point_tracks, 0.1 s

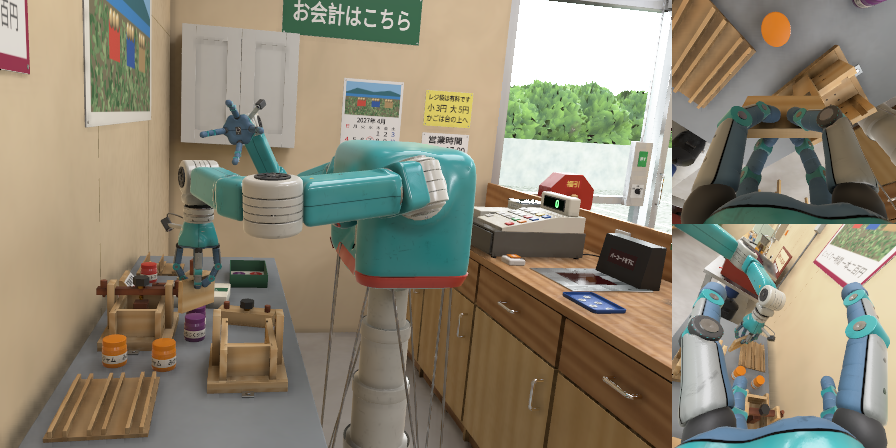R -259 -227 1403, -4 25 -97, -100 5 5, 126, tips 0 -73 123, 72 0 123, 0 72 123, -72 0 123. L -283 117 1147, -6 98 19, -26 -20 94, 14, tips 0 13 122, 14 0 122, 0 -14 122, -14 0 123. Base. Camera 1332, 6 -98 -19
0: (240.7, 127.5, 1.519)
1: (260.1, 129.9, 1.400)
2: (202.2, 133.6, 1.407)
3: (0.000, -0.073, 0.123)
4: (0.072, 0.000, 0.123)
5: (0.000, 0.072, 0.123)
6: (-0.072, 0.000, 0.123)
10: (197.5, 222.8, 1.125)
11: (196.1, 278.1, 1.163)
12: (196.6, 282.9, 1.131)
13: (0.000, 0.013, 0.122)
14: (0.014, 0.000, 0.122)
15: (0.000, -0.014, 0.122)
16: (-0.014, 0.000, 0.123)
base: (0.000, 0.000, 0.000)

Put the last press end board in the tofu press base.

0: (240.6, 127.5, 1.520)
1: (260.1, 129.9, 1.400)
2: (202.2, 133.6, 1.407)
10: (207.7, 221.5, 1.143)
11: (207.0, 276.9, 1.175)
12: (205.9, 279.7, 1.156)
13: (0.000, -0.008, 0.107)
14: (-0.015, 0.000, 0.100)
15: (0.000, 0.015, 0.100)
16: (0.018, 0.000, 0.099)
